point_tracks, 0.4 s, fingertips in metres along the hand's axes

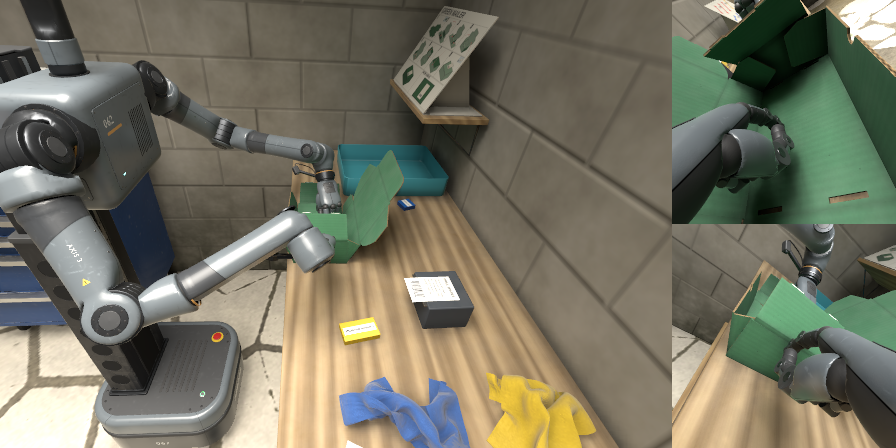R -49 105 869, -1 67 74, 17 -73 66, 0, tips 35 78 94, 30 110 120, 6 40 65, -13 38 59. L -35 -7 1110, -4 84 55, -36 -52 77, 0, tips 36 -77 94, 30 -110 121, 6 -40 65, -13 -38 59. Base. Camera 662, 5 -80 -59
0: (314.8, 233.6, 0.780)
1: (315.6, 266.3, 0.862)
2: (317.1, 260.1, 0.875)
3 thumb: (0.035, 0.078, 0.094)
4 index: (0.030, 0.110, 0.120)
5 middle: (0.006, 0.040, 0.065)
6 ring: (-0.013, 0.038, 0.059)
10: (325.5, 188.8, 1.045)
11: (323.5, 219.4, 1.118)
12: (325.5, 222.5, 1.102)
13 thumb: (0.036, -0.077, 0.094)
14 index: (0.030, -0.110, 0.121)
15 middle: (0.006, -0.040, 0.065)
16 ring: (-0.013, -0.038, 0.059)
base: (0.000, 0.000, 0.000)

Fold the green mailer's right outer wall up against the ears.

0: (315.1, 243.8, 0.765)
1: (316.0, 275.1, 0.850)
2: (317.6, 268.5, 0.863)
4 index: (0.030, 0.114, 0.118)
10: (325.2, 192.5, 1.050)
11: (322.6, 221.6, 1.127)
12: (324.6, 224.9, 1.112)
14 index: (0.028, -0.098, 0.125)
